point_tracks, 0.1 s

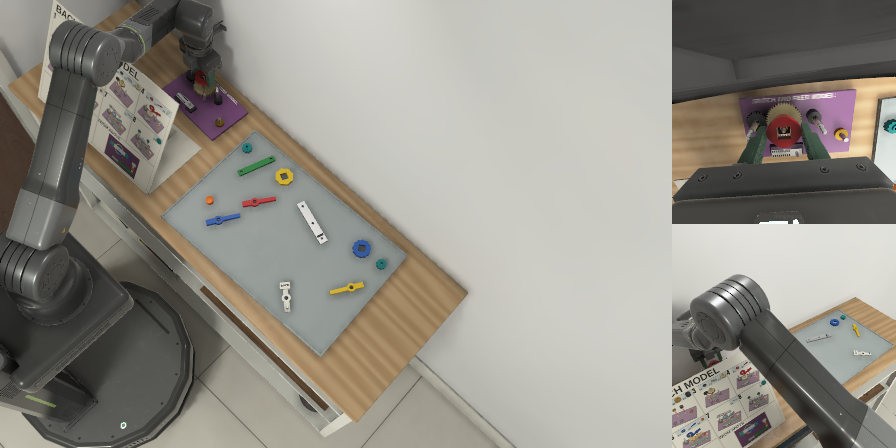R -356 -398 1687, -11 37 92, 71 68 -19, 48. Base. Camera 2376, 11 -37 -92
0: (198.6, 46.2, 1.577)
1: (193.9, 66.4, 1.694)
2: (211.0, 82.5, 1.681)
base: (0.000, 0.000, 0.000)

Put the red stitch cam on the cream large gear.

0: (198.9, 48.2, 1.584)
1: (195.4, 69.4, 1.700)
2: (210.0, 83.1, 1.689)
